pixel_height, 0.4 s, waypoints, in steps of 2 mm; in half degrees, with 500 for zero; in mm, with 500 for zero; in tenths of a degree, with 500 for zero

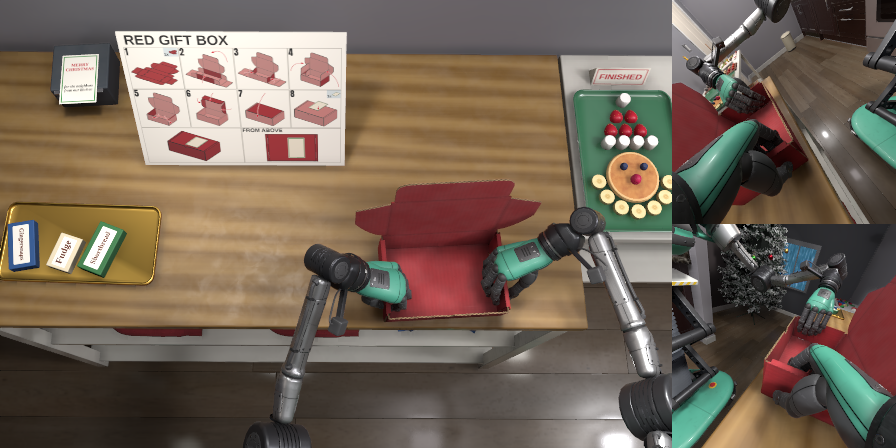R 326 1273 268, -16 89 -43, -97 -22 -9, 5, tips 15 35 124, 21 56 125, 4 55 125, -13 53 122, -28 64 109. L 99 1266 252, 2 100 -7, -100 2 1, 3, tips 17 -42 120, 21 -60 123, 4 -60 123, -12 -59 120, -28 -62 109. Base. Camera 2164, 0 95 31, 100 0 0

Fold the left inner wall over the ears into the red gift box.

R499296445500500500495t499515495i499492497m500498500r500498499l500500500 L381303447498499481497t502476488i499517493m500505498r500503499l500500500 B500500500
